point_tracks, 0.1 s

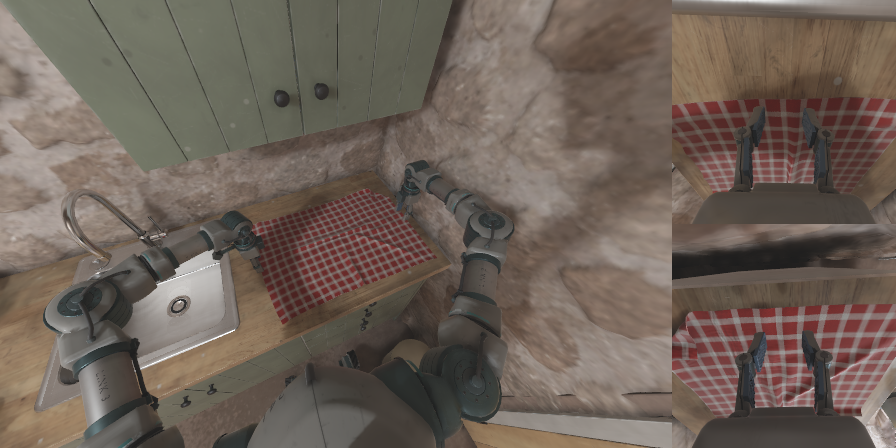R 283 -49 954, 0 62 78, 39 72 -57, 46. L -281 138 805, 0 62 79, -39 -72 57, 49. Base. Head -20 52. Camera 1684, 0 -62 -79
0: (408.7, 190.8, 0.860)
1: (397.3, 206.2, 0.973)
2: (406.0, 217.0, 0.935)
10: (246.4, 243.2, 0.711)
11: (255.1, 253.7, 0.825)
12: (258.7, 269.5, 0.785)
base: (0.000, 0.000, 0.000)
head: (-0.350, 0.899)

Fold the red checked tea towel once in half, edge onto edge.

0: (410.9, 191.2, 0.879)
1: (399.4, 206.2, 0.992)
2: (408.0, 216.8, 0.954)
10: (248.0, 244.2, 0.725)
11: (256.3, 254.4, 0.839)
12: (260.0, 269.9, 0.800)
